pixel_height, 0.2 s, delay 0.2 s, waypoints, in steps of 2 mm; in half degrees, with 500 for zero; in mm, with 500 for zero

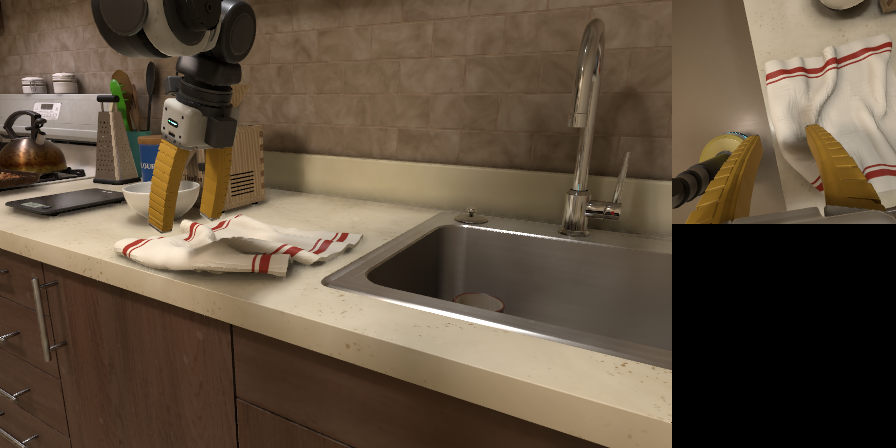R -208 164 646, -26 95 17, 56 0 83, 65. Camera 1152, 0 25 97, 100 0 0

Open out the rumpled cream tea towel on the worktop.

R184225490496497494477
